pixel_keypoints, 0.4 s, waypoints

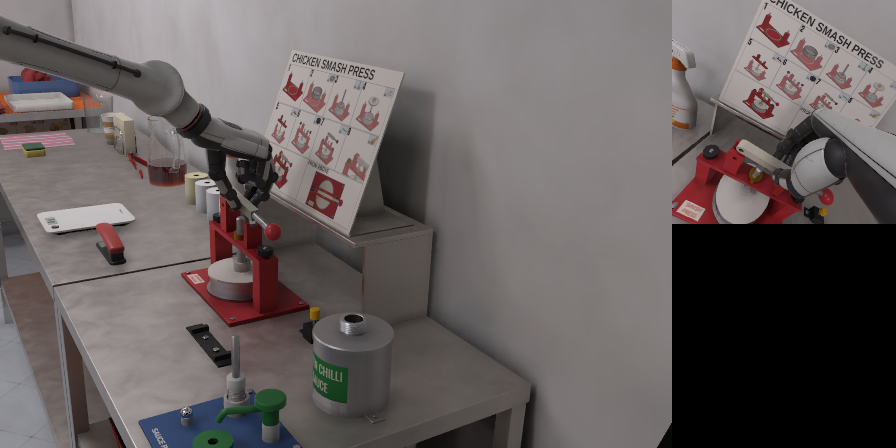R -179 -48 1366, 4 86 51, 87 -28 41, 10, tips 21 51 177, 34 81 179, 9 83 178, -14 60 79, -31 59 72. Base. Camera 615, 2 -95 -33

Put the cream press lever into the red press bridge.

R401376503404462506413458503t504531488i497484494m499487494r500500500l501499500 B500500500
